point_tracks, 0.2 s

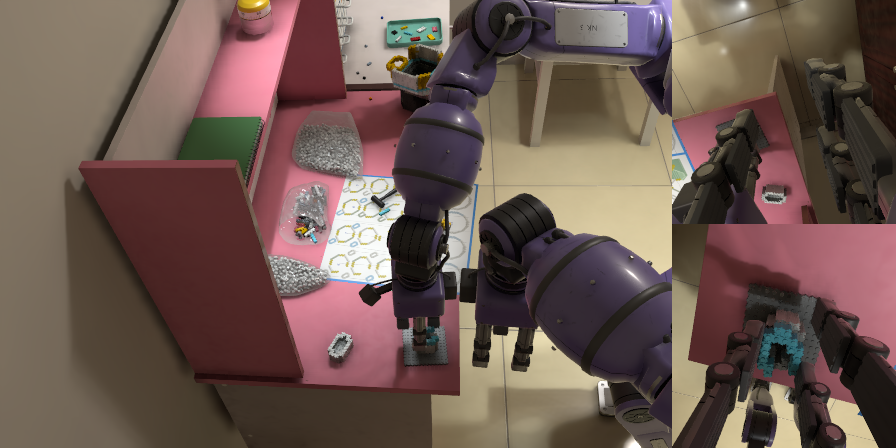R 145 187 1166, 11 65 75, 2 -76 65, 33. L 235 168 953, 11 65 75, -18 76 -63, 44. Camera 1074, -12 -65 -75
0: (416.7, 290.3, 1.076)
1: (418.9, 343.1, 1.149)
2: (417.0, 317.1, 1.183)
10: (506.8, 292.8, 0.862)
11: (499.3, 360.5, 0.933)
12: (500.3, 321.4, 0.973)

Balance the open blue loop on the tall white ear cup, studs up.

0: (416.7, 290.4, 1.076)
1: (419.2, 346.2, 1.145)
2: (416.8, 314.2, 1.187)
10: (506.8, 292.7, 0.862)
11: (499.3, 360.5, 0.933)
12: (500.3, 321.4, 0.973)
